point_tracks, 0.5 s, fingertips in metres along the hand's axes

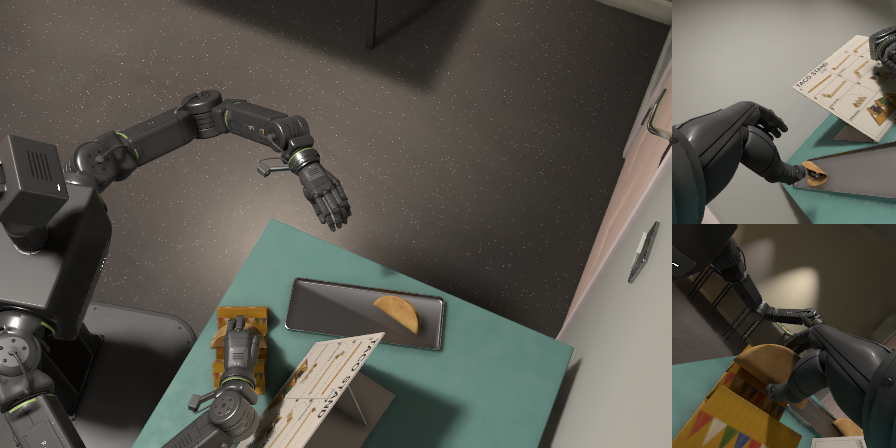R -190 222 1619, -1 -10 100, 1 -100 -10, 38, tips 13 14 104, 20 65 105, 5 65 105, -9 35 47, -18 34 43. L -15 -4 1654, 34 89 31, -35 -19 92, 52, tips 13 -7 104, 17 -71 105, 3 -71 105, -10 -71 102, -23 -73 92. Base. Camera 1592, 0 -50 -87
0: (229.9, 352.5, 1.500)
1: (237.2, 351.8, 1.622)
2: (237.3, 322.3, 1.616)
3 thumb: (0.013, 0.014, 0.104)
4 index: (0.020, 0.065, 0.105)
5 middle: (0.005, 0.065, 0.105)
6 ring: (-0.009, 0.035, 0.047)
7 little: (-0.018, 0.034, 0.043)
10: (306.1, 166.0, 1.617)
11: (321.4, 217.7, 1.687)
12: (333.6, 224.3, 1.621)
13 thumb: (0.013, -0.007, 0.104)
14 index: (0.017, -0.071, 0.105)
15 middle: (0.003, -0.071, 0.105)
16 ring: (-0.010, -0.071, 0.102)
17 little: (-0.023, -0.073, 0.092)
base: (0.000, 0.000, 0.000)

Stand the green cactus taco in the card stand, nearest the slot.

0: (230.2, 353.9, 1.507)
1: (237.7, 349.5, 1.628)
2: (237.8, 327.6, 1.624)
3 thumb: (0.013, 0.026, 0.102)
4 index: (0.020, 0.059, 0.104)
5 middle: (0.005, 0.059, 0.104)
10: (306.1, 165.9, 1.617)
11: (321.3, 217.6, 1.687)
12: (333.6, 224.2, 1.621)
